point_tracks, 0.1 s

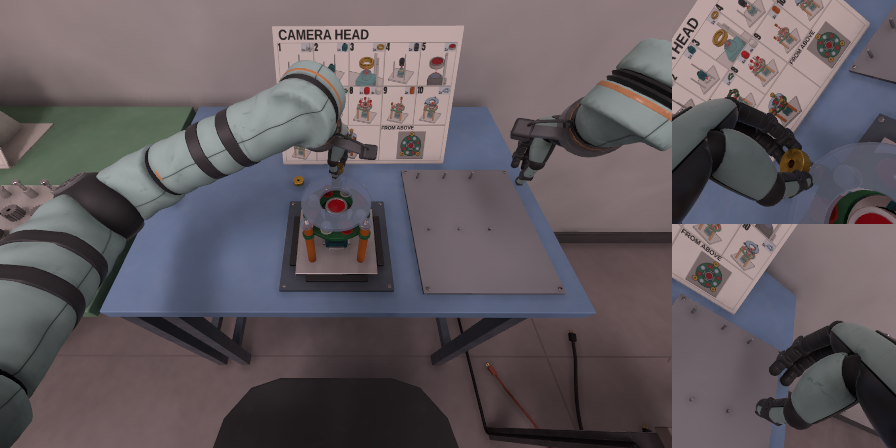R 286 -83 433, 0 58 82, 35 -77 54, 23, tips 13 22 105, 20 57 105, 5 57 105. L 0 -105 515, 0 58 81, -22 79 -57, 17, tips 15 -23 104, 21 -53 105, 5 -52 105. Base. Head 0 48. Camera 509, 0 -58 -82
0: (575.0, 95.5, 0.335)
1: (520.9, 178.7, 0.421)
2: (520.6, 160.3, 0.444)
3: (0.013, 0.022, 0.105)
4: (0.020, 0.057, 0.105)
5: (0.005, 0.057, 0.105)
10: (335.1, 105.1, 0.417)
11: (332.9, 172.4, 0.504)
12: (337.3, 158.8, 0.525)
13: (0.015, -0.023, 0.104)
14: (0.021, -0.053, 0.105)
15: (0.005, -0.052, 0.105)
base: (0.000, 0.000, 0.000)
head: (-0.001, 0.839)

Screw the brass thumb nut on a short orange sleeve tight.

0: (575.2, 95.6, 0.335)
1: (521.1, 178.8, 0.421)
2: (520.8, 160.3, 0.444)
4: (0.020, 0.058, 0.105)
5: (0.005, 0.058, 0.105)
10: (335.6, 104.8, 0.417)
11: (334.1, 169.4, 0.508)
12: (336.8, 161.4, 0.520)
13: (0.012, -0.050, 0.094)
14: (0.018, -0.039, 0.100)
15: (0.005, -0.042, 0.100)
head: (-0.002, 0.837)
